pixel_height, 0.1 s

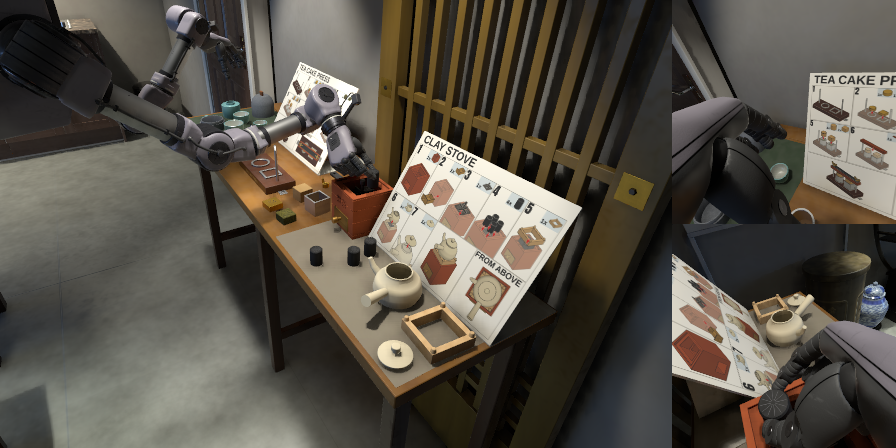R 88 488 995, 68 73 -4, -18 12 -98, 15, tips 15 25 124, 22 64 125, 5 45 62, -12 43 55, -28 40 50. L -336 351 1489, 39 92 3, -22 12 -97, 96, tips 15 12 123, 26 -105 124, 5 -106 125, -16 -106 122, -40 -102 103. Base. Camera 646, 0 54 84, 100 0 0

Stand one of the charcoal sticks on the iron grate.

R369180136500500500486t502512497i499489496m500500500r500500500l500499501 L234068295 B500500500
